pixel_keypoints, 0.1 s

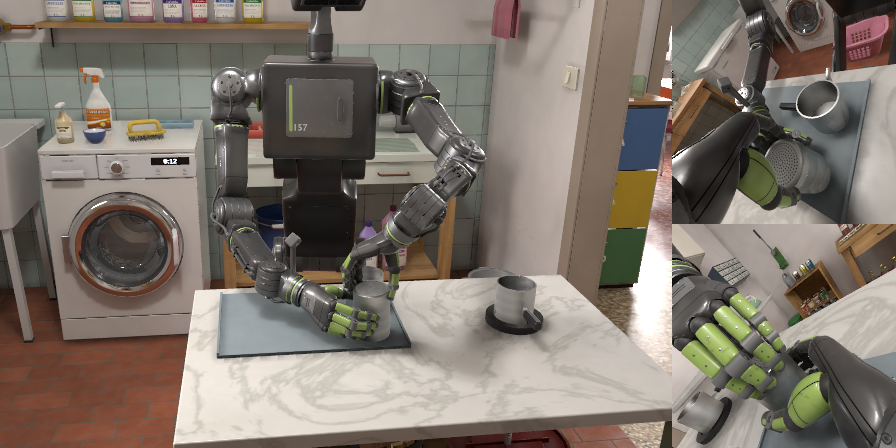R 66 170 1358, 97 16 16, 9 34 -94, 74, tips 16 4 124, 21 93 125, 4 93 125, -13 92 121, -27 88 109. L 77 127 1345, -2 94 33, 81 21 -55, 66, tips 9 -7 124, 22 -86 125, 5 -89 126, -13 -85 121, -28 -85 109. Base. Camera 683, 2 -94 -34

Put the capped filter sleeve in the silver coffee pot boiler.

R473611500528605507535644493t500488499i500512499m500513499r500511500l499511495 L538509500552601503522587496t502470497i499514500m500511499r501504500 B500500500
